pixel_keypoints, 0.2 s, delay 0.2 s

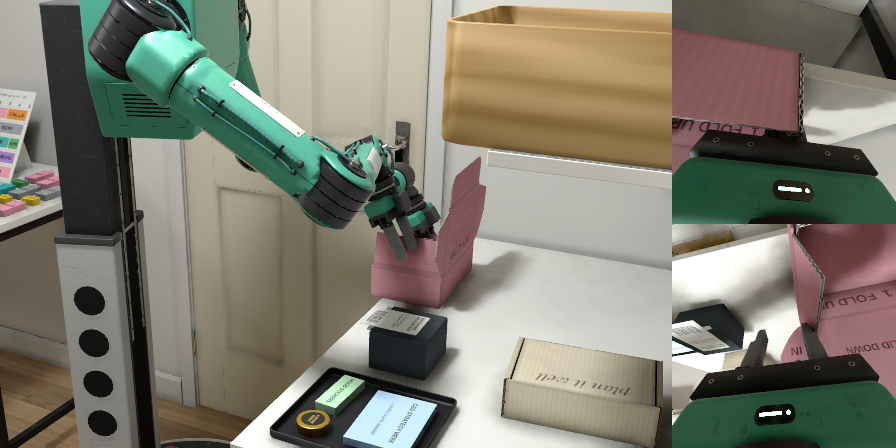R 145 51 1659, 41 90 11, 45 -31 84, 50. L 247 75 1928, 49 87 7, 44 -32 84, 9. Base. Camera 749, 1 -94 -34

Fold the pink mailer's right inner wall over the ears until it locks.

R559477525575563524588544526 L576487502603550499600554503 B500500500
